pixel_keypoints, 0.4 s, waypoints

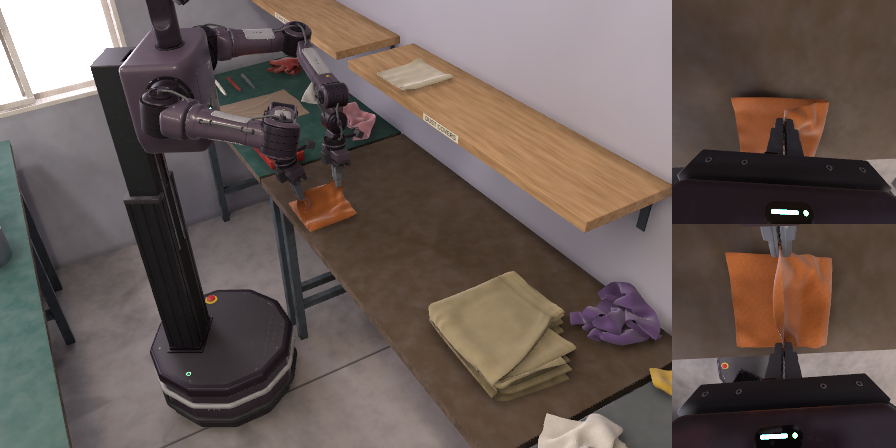R -112 -89 1982, 27 76 59, 50 41 -76, 2. L 5 -132 2026, 5 87 49, 43 42 -80, 2. Base. Camera 1176, -7 -80 -59

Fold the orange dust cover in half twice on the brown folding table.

R452410498462455500466461497 L499385498502439500500437496 B501498500
